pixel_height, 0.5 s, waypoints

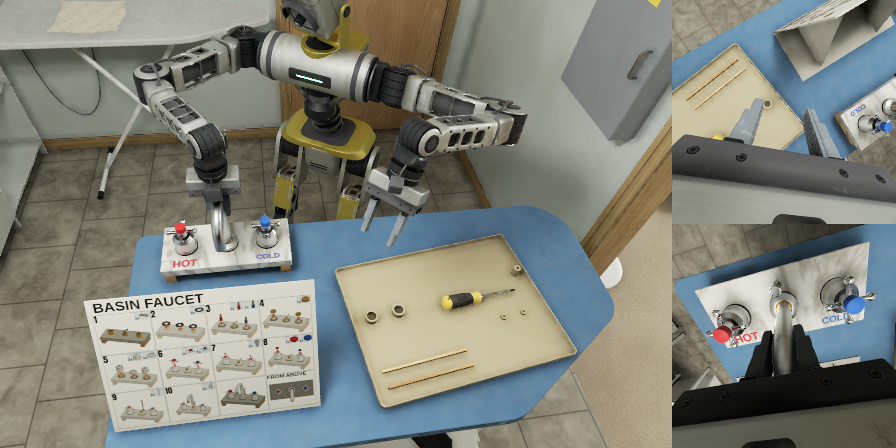R -232 852 749, 0 100 0, 99 0 13, 25. L 122 744 607, -28 88 -39, -81 0 58, 50. Base. Camera 1040, 4 76 64, 100 -5 0

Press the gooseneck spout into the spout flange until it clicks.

R219208190500500501520 L378232297500501500500 B500500500
